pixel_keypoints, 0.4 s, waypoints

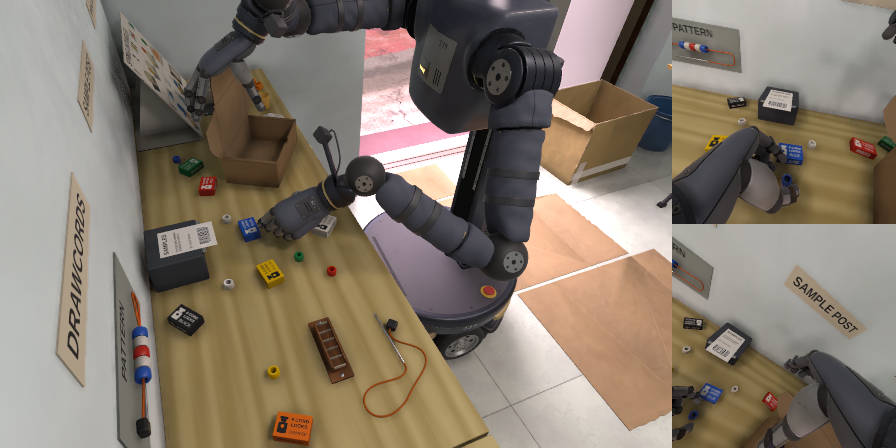R -199 -212 810, -1 73 68, -95 20 -23, 96, tips 15 -12 123, 21 106 124, 4 106 125, -13 107 122, -28 104 102. L -128 -14 889, -51 18 84, 71 -48 53, 21, tips 15 -22 125, 15 -72 125, 6 -44 74, -10 -40 66, -21 -39 60. Base. Camera 628, 1 -73 -68

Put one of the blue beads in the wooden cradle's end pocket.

R381231500 L462478512443491508432501514t500491499i500504500m500500500r500500500l500499500
